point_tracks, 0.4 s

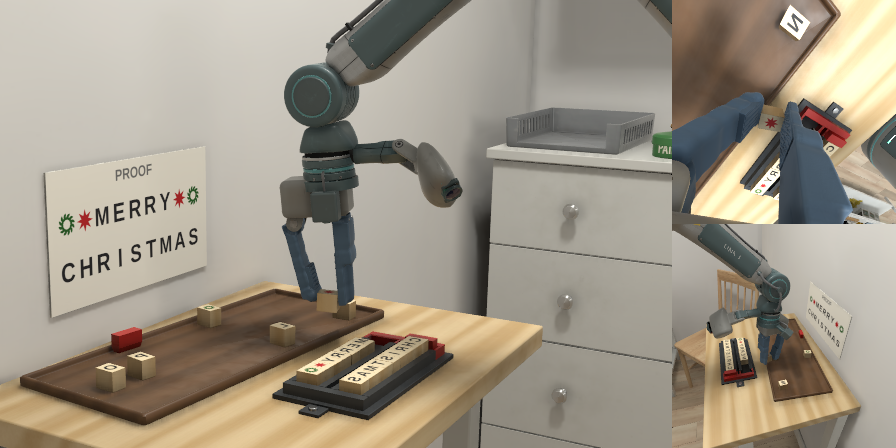R 5 87 1236, 9 98 18, 98 -4 -22, 24. Camera 394, 1 -98 -20
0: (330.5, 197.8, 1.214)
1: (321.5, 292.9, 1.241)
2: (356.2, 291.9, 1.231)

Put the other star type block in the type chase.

0: (369.9, 212.7, 1.162)
1: (365.8, 311.9, 1.187)
2: (392.9, 312.6, 1.170)
